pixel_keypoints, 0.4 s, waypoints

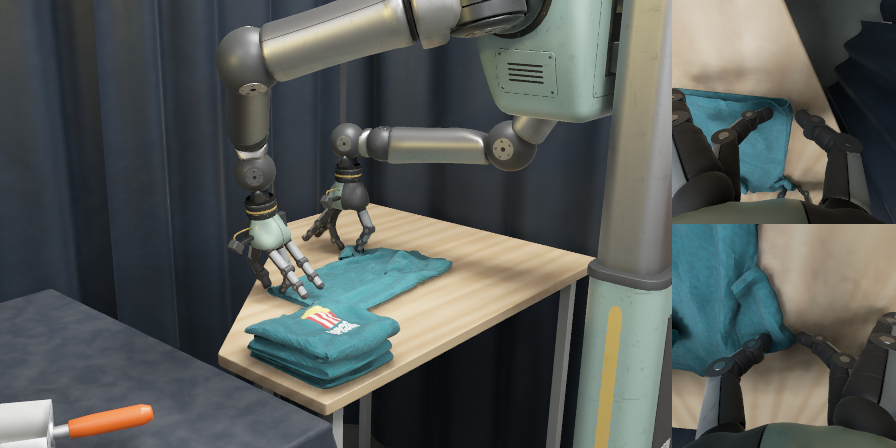R 30 45 1870, 2 96 27, -86 -12 50, 27, tips 0 -23 145, 23 101 131, 0 21 147, -23 98 133. L -120 115 1637, 13 91 39, -76 -16 63, 25, tips 0 22 145, 23 -102 129, 0 -20 146, -23 -101 131. Base. Camera 1353, 1 -96 -29

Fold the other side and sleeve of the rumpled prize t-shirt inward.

R512455501521534501504531500t500501500i500502498m500500500r500505495 L428506501431587500445593502t500500500i500501501m500500500r500498498 B500500500
